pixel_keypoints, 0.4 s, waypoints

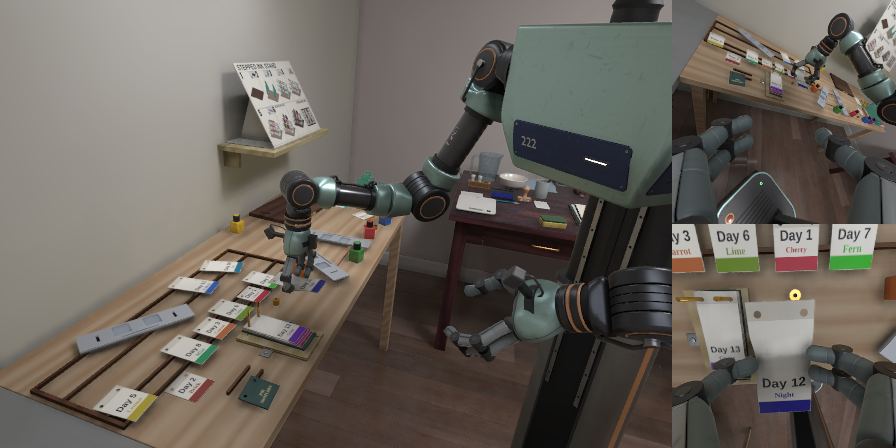R -93 140 1021, -5 91 40, 33 -37 87, 47, tips 0 -34 132, 12 29 130, -12 32 131. L 194 134 652, -64 19 74, 44 -70 56, 67, tips 0 43 142, 12 -41 143, -12 -41 143. Base. Camera 615, 5 -92 -39

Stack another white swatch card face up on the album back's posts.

R445547424437628431450607428t500501500i500500500m500498500 L705626500635595502619669498t500500500i500500500m500500500 B500500500
